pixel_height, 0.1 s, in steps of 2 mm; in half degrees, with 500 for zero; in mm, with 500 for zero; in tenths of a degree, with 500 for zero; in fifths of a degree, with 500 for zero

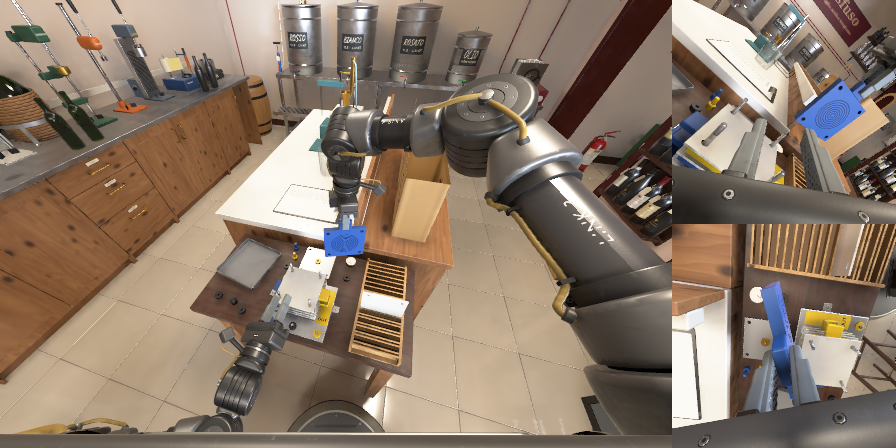R 26 474 464, 0 100 0, 10 0 -99, 13. L -151 589 280, 25 3 97, 82 -54 -19, 36. Base. Head 0 46. Camera 1616, 0 72 70, 100 0 0

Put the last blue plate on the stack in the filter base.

R327229571500459500487 L280295526512502535500 B500500500 E500500
